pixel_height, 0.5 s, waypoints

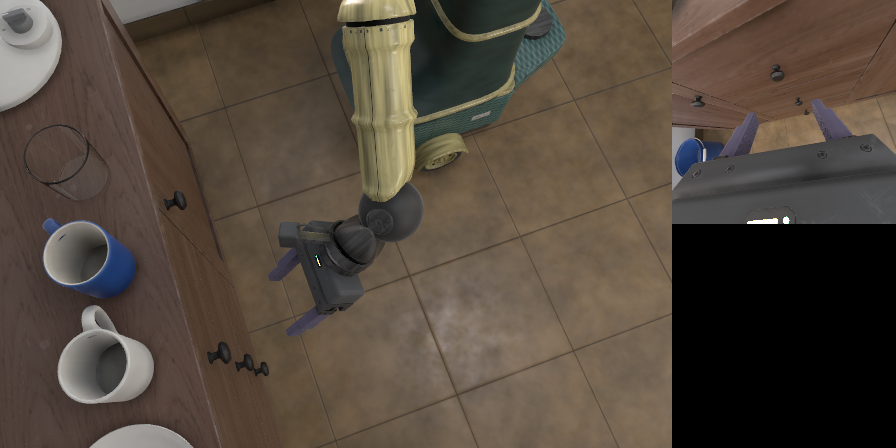R -76 802 133, -60 71 -36, -34 18 92, 76. Camera 970, -1 96 29, 100 1 0

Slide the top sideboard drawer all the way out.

R253326140492500490496
